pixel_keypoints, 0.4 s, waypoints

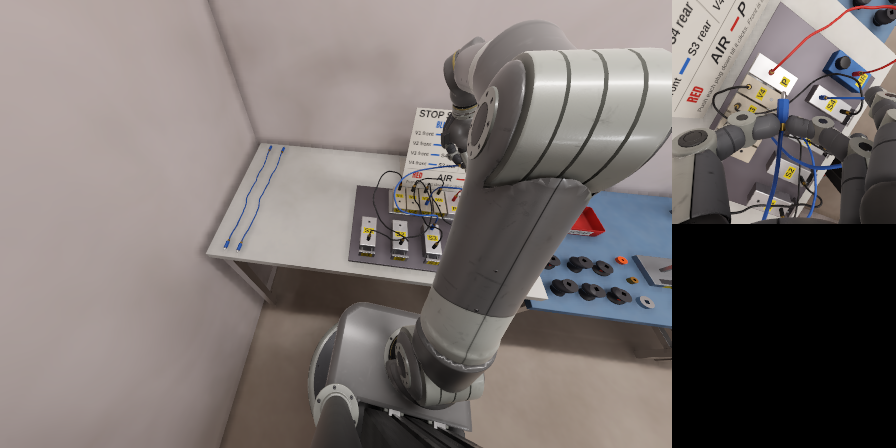R 384 -180 685, 37 54 76, 34 68 -65, 5, tips 0 -16 159, 30 94 177, 0 12 161, -30 95 177. Base. Head 13 57. Camera 1545, 0 -54 -84

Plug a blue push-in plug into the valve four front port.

R633373554618423543621427553t500519487i500500500m500472479r500500500 B500500500
